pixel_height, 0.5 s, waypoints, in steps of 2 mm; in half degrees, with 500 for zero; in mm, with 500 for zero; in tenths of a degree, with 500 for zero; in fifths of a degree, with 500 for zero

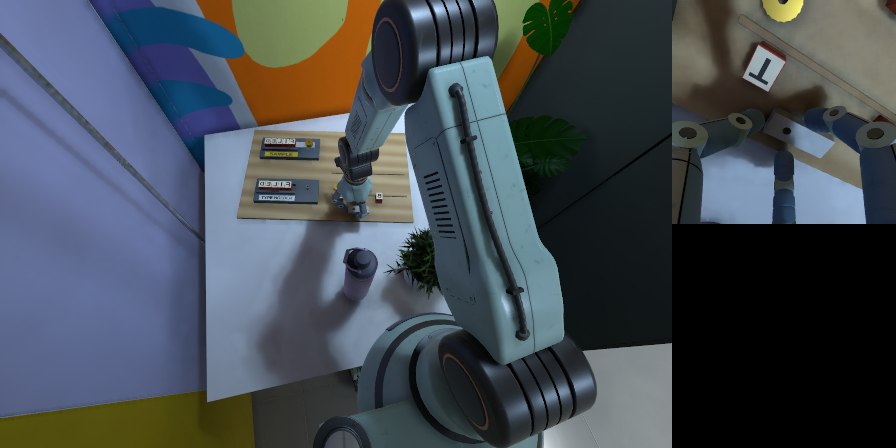R 51 761 444, 1 100 0, 100 -1 -1, 38, tips 0 -27 146, 24 13 147, -23 14 147. Base. Head -12 63. Camera 1545, 0 89 45, 100 0 0

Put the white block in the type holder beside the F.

R352207387500500500492t500505500i495497500m505497500 B500500500
